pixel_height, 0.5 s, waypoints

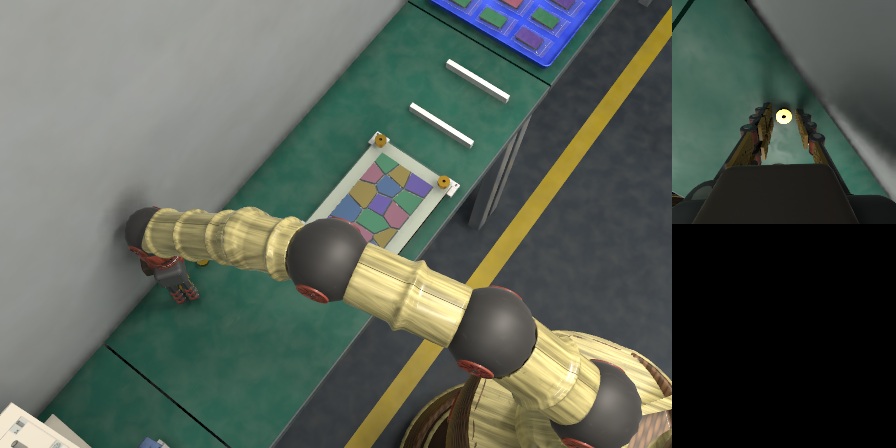R -347 1497 499, 1 100 0, -27 0 96, 37. Base. Camera 1520, -3 92 39, 100 3 0

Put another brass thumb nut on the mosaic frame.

R184283026500500500484 B500501500
